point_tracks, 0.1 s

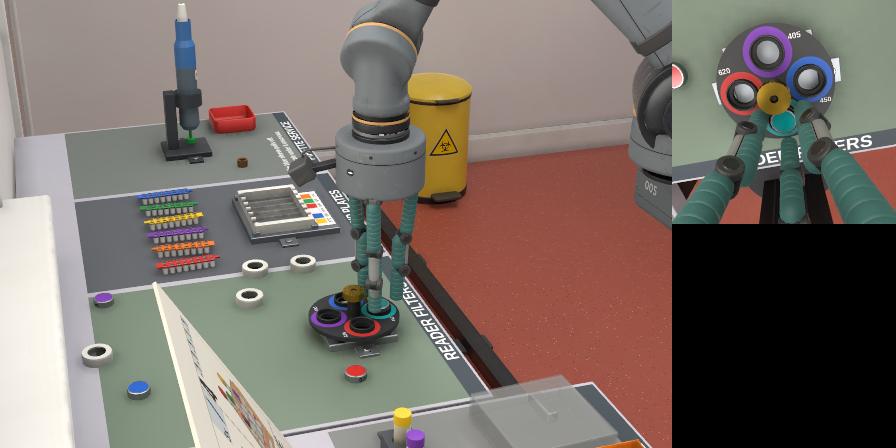R 50 80 1210, 1 90 44, -73 -29 61, 29. Camera 643, 0 -90 -43
0: (378.9, 197.8, 1.158)
1: (393.5, 297.2, 1.195)
2: (362.1, 283.5, 1.225)

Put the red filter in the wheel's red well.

0: (378.6, 176.7, 1.139)
1: (396.4, 279.0, 1.175)
2: (358.8, 264.2, 1.208)
